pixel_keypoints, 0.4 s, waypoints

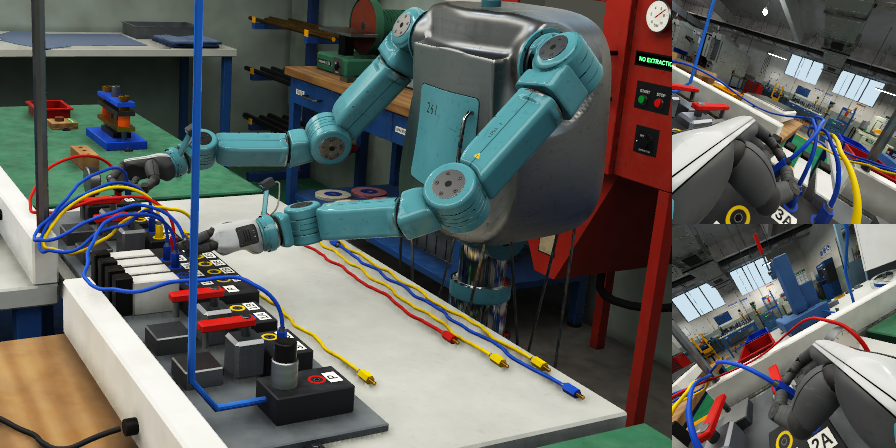R -425 -65 2039, -16 61 -78, -99 -10 12, 2, tips 18 34 106, 19 57 107, 7 45 63. L -268 40 1742, -93 23 30, 28 -11 95, 2, tips 18 -34 106, 19 -57 106, 6 -45 63. Base. Camera 633, 6 -96 -28

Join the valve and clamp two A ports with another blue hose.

R311410503298459503290458502t501509495i502492496m500500501 L399513495338536494334538497t501491495i501508496m500500501 B500500500
